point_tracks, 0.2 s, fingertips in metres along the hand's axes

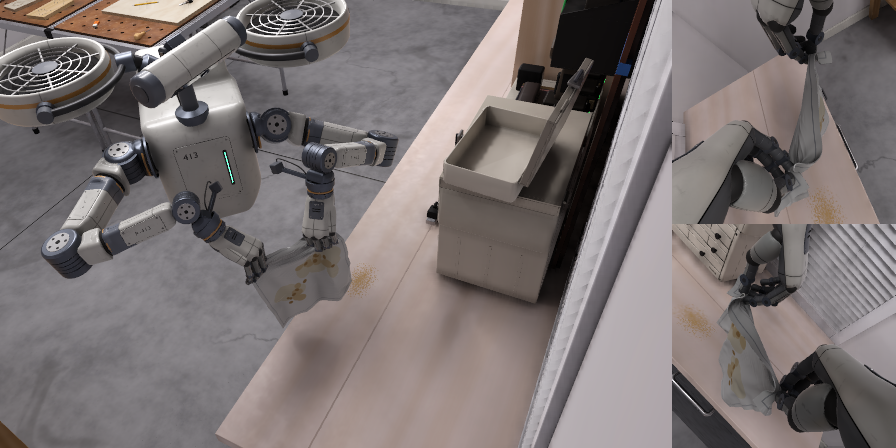R -193 107 1281, 8 73 68, 97 10 -23, 0, tips 17 53 119, 19 62 127, 4 50 121, -12 52 122, -28 54 109. L -40 33 1339, 16 44 88, 19 -89 41, 0, tips 16 -46 121, 21 -60 125, 3 -58 125, -12 -54 122, -28 -55 109. Camera 1207, -9 -72 -69
0: (241.3, 232.2, 1.199)
1: (247.6, 268.8, 1.284)
2: (255.7, 269.8, 1.279)
3 thumb: (0.017, 0.053, 0.119)
4 index: (0.019, 0.062, 0.127)
5 middle: (0.004, 0.050, 0.121)
6 ring: (-0.012, 0.052, 0.122)
7 little: (-0.028, 0.054, 0.109)
10: (308.6, 214.0, 1.233)
11: (319.5, 232.8, 1.344)
12: (317.8, 240.3, 1.335)
13 thumb: (0.016, -0.046, 0.121)
14 index: (0.021, -0.060, 0.125)
15 middle: (0.003, -0.058, 0.125)
16 ring: (-0.012, -0.054, 0.122)
17 little: (-0.028, -0.055, 0.109)

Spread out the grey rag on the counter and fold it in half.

0: (241.2, 232.2, 1.199)
1: (247.6, 268.8, 1.283)
2: (255.6, 269.8, 1.279)
3 thumb: (0.019, 0.071, 0.109)
4 index: (0.020, 0.039, 0.118)
5 middle: (0.004, 0.051, 0.121)
10: (308.6, 214.1, 1.233)
11: (319.5, 232.9, 1.343)
12: (317.8, 240.4, 1.335)
13 thumb: (0.019, -0.069, 0.109)
14 index: (0.020, -0.042, 0.118)
15 middle: (0.004, -0.049, 0.121)
17 little: (-0.027, -0.055, 0.109)
